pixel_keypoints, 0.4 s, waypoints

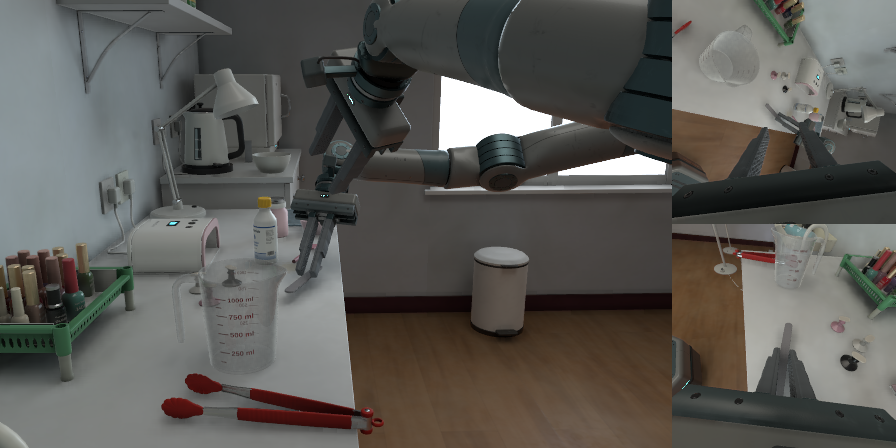R -54 84 1093, -24 84 -49, -95 -10 28, 16. L -10 -81 812, -31 47 82, -43 -84 32, 55. Camera 1071, 0 -97 -25

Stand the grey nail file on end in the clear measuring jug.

R502406438477480439467473433 L495346558454401542491451557
